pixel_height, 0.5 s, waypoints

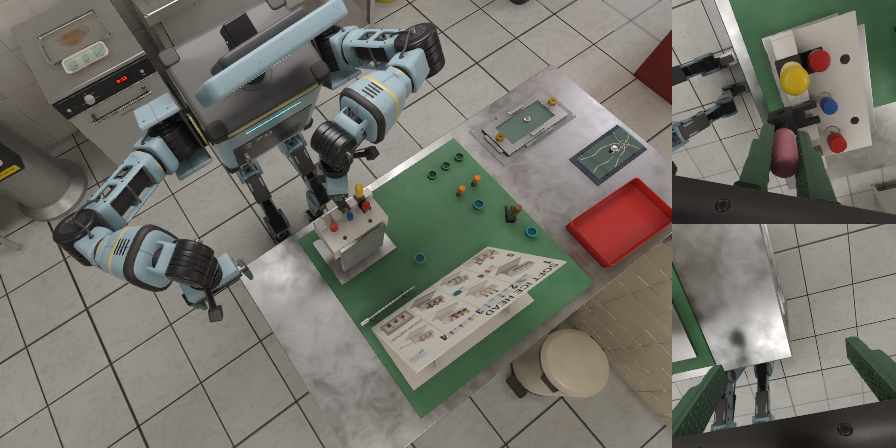R -306 901 210, 0 100 0, -83 0 -56, 110. L -51 904 452, -2 100 -1, 7 -1 -100, 20. Base. Camera 1180, -6 93 38, 100 6 0

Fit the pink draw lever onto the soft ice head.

R225289279 L337191276501500500480 B500500500
